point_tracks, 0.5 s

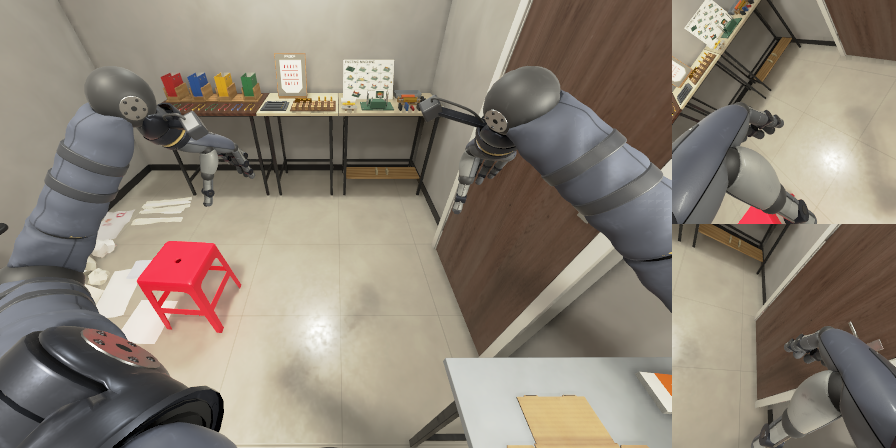R 251 -65 502, 0 75 67, 46 -59 66, 96, tips 15 -12 123, 21 106 124, 4 106 125, -13 107 122, -28 104 102. L -224 -81 530, 0 75 67, -46 59 -66, 96, tips 15 12 123, 21 -106 124, 4 -106 125, -13 -107 122, -28 -104 102. Base. Head 27 42. Camera 644, 0 -74 -67
0: (484.8, 130.7, 0.422)
1: (456.9, 206.3, 0.463)
2: (464.4, 176.6, 0.540)
3: (0.015, -0.012, 0.123)
4: (0.021, 0.106, 0.124)
5: (0.004, 0.106, 0.125)
6: (-0.013, 0.107, 0.122)
7: (-0.028, 0.104, 0.102)
10: (210.1, 128.0, 0.450)
11: (207.1, 199.4, 0.492)
12: (247.9, 172.1, 0.569)
13: (0.015, 0.012, 0.123)
14: (0.021, -0.106, 0.124)
15: (0.004, -0.106, 0.125)
16: (-0.013, -0.107, 0.122)
17: (-0.028, -0.104, 0.102)
base: (0.000, 0.000, 0.000)
head: (0.477, 0.731)

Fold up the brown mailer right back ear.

0: (486.4, 130.8, 0.420)
1: (458.2, 206.4, 0.462)
2: (465.5, 176.7, 0.539)
10: (210.7, 128.0, 0.450)
11: (207.6, 199.4, 0.492)
12: (248.3, 172.1, 0.569)
base: (-0.008, 0.001, -0.283)
